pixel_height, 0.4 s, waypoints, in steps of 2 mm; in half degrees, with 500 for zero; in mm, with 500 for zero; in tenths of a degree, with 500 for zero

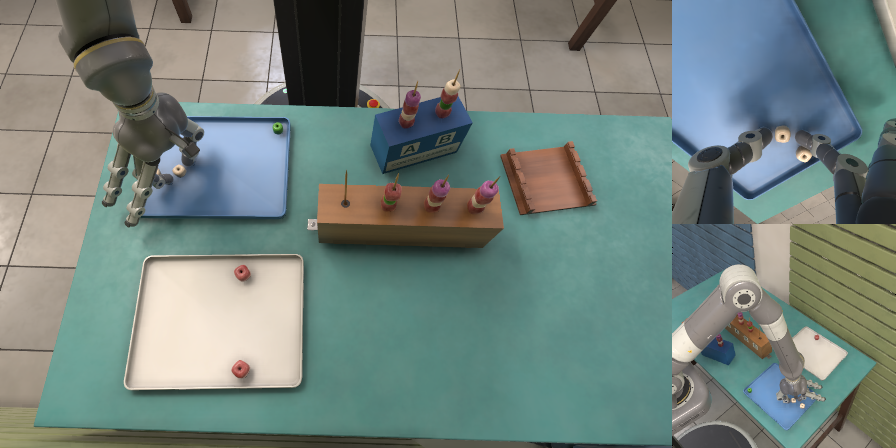R -293 684 385, -3 100 -4, -62 -5 -78, 30, tips 0 -28 175, 30 125 157, 0 25 178, -30 124 157. Base. Camera 1512, 1 93 37, 100 -1 0

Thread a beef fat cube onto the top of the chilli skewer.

R176166414500500500493t500504501i500500500m500497500r500500501 B500500500
